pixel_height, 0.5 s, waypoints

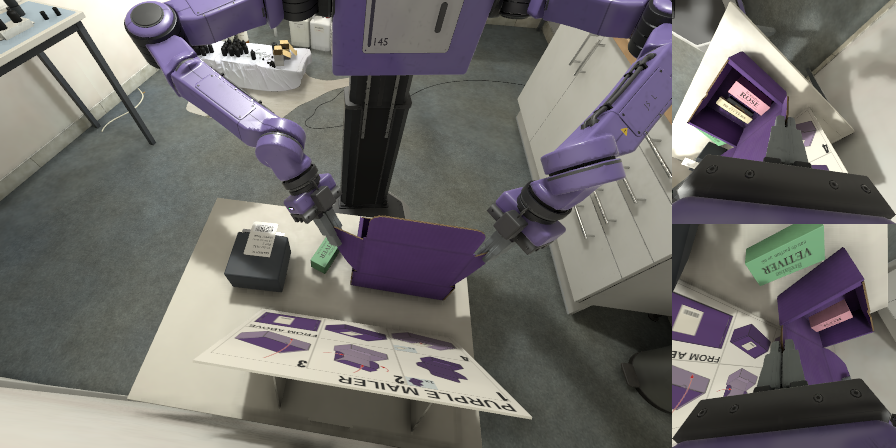R 10 537 314, 48 76 -44, 66 1 75, 6. L 291 501 263, -19 98 -11, 42 -2 -91, 2. Base. Camera 693, 1 84 54, 100 -2 0

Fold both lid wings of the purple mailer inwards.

R348228156498552499494 L479244190498448502498 B500500500
